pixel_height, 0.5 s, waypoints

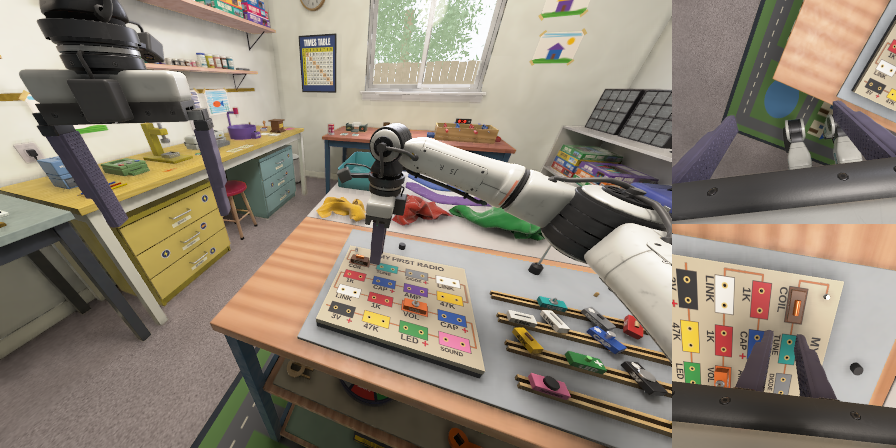R 99 349 422, 0 100 1, 33 -1 95, 29. L -236 154 284, 0 100 0, 97 0 22, 128. Base. Camera 431, 0 53 85, 100 0 0

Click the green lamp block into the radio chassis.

R469289082499500500500 L171209277500500500500 B500500500
